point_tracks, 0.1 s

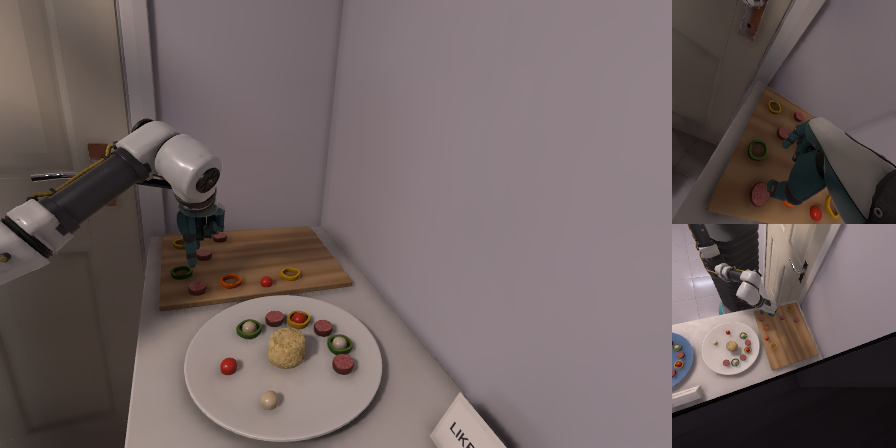R -273 52 708, -11 92 39, -22 -40 89, 34, tips 15 13 124, 15 81 125, 7 43 74, -10 40 66, -21 39 59. Base. Camera 432, 11 -91 -39
0: (190.8, 191.1, 0.662)
1: (191.7, 256.9, 0.684)
2: (195.2, 243.8, 0.732)
3: (0.015, 0.013, 0.124)
4: (0.015, 0.081, 0.125)
5: (0.007, 0.043, 0.074)
6: (-0.010, 0.040, 0.066)
7: (-0.021, 0.039, 0.059)
base: (0.000, 0.000, 0.000)

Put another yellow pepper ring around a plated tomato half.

0: (185.0, 181.2, 0.710)
1: (188.2, 243.0, 0.733)
2: (187.4, 231.6, 0.779)
5: (0.006, 0.043, 0.074)
6: (-0.010, 0.040, 0.065)
